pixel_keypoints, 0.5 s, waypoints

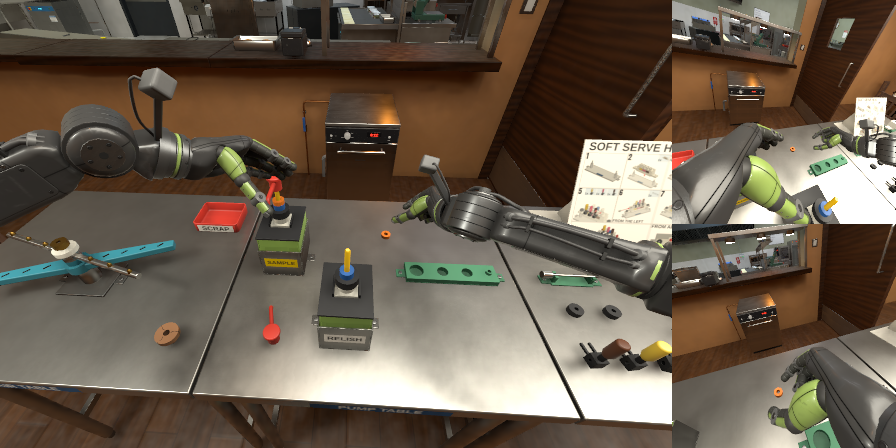R 152 -27 642, -56 27 78, 58 -55 60, 25, tips 15 19 125, 15 74 126, 7 43 74, -10 40 66, -22 40 59. L -93 -61 455, 75 56 35, -17 67 -72, 96, tips 15 12 123, 21 -106 124, 4 -106 125, -13 -107 122, -28 -104 102. Base. Head 11 43. Camera 1436, 0 -73 -68

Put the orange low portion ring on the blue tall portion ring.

R587502703550516701563505687t500500500m500500500r500500500l501500499 L375369500429477500452414500 B500500500
